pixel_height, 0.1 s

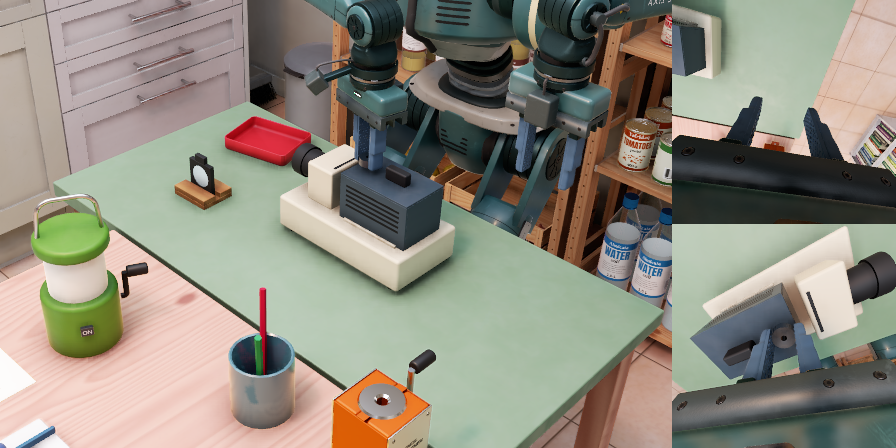R 66 698 1200, 0 100 0, -55 0 83, 25. L 272 592 995, 0 100 0, 73 0 -68, 50. Base. Camera 854, 1 56 83, 100 -3 0

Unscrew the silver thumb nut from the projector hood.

R368155156500444500490 L544168262500500500500 B500500500
